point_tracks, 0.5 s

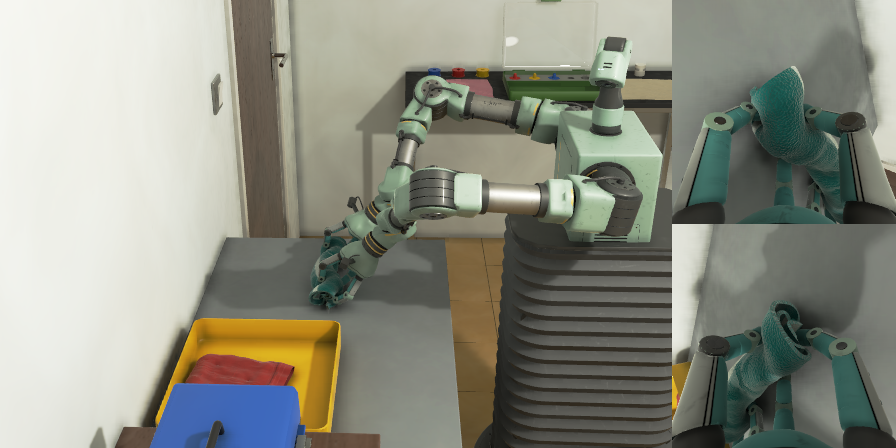R -5 81 2212, -64 66 39, 76 60 24, 32, tips 0 -28 147, 18 11 146, -19 11 146. L -16 156 2063, -65 67 37, -76 -60 -24, 37, tips 0 25 147, 22 -13 146, -24 -13 146. Base. Camera 1891, -2 -89 -45
0: (364.3, 223.8, 2.166)
1: (325.4, 249.1, 2.206)
2: (340.9, 261.1, 2.219)
3: (0.000, -0.028, 0.147)
4: (0.018, 0.011, 0.146)
5: (-0.019, 0.011, 0.146)
10: (361.5, 256.1, 2.018)
11: (319.1, 282.2, 2.056)
12: (337.3, 296.1, 2.070)
13: (0.000, 0.025, 0.147)
14: (0.022, -0.013, 0.146)
15: (-0.024, -0.013, 0.146)
base: (0.000, 0.000, 0.000)

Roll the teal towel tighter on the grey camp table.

0: (357.5, 218.0, 2.160)
1: (329.3, 252.5, 2.210)
2: (347.1, 259.9, 2.216)
3: (0.000, -0.027, 0.146)
4: (0.017, 0.010, 0.146)
5: (-0.018, 0.010, 0.146)
10: (354.1, 249.7, 2.013)
11: (322.8, 285.9, 2.061)
12: (344.0, 294.6, 2.067)
13: (0.000, 0.024, 0.146)
14: (0.022, -0.013, 0.147)
15: (-0.022, -0.013, 0.147)
